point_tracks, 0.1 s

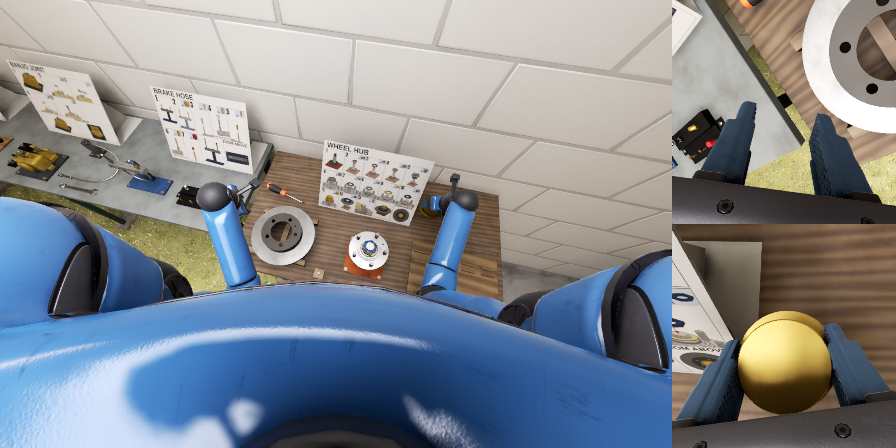R 385 -77 890, 2 -5 100, 100 3 -2, 63. L -318 -64 760, -12 0 99, 42 91 6, 44. Base. Camera 917, 0 -40 -92
0: (446.3, 202.5, 0.771)
1: (421.5, 203.4, 0.891)
2: (442.4, 204.1, 0.890)
10: (229.1, 200.7, 0.641)
11: (245.6, 212.7, 0.762)
12: (237.1, 195.4, 0.758)
base: (0.000, 0.000, 0.000)

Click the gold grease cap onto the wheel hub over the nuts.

0: (441.0, 204.8, 0.734)
1: (416.0, 206.7, 0.853)
2: (434.5, 205.5, 0.855)
10: (229.2, 200.7, 0.641)
11: (245.6, 212.7, 0.762)
12: (237.2, 195.4, 0.758)
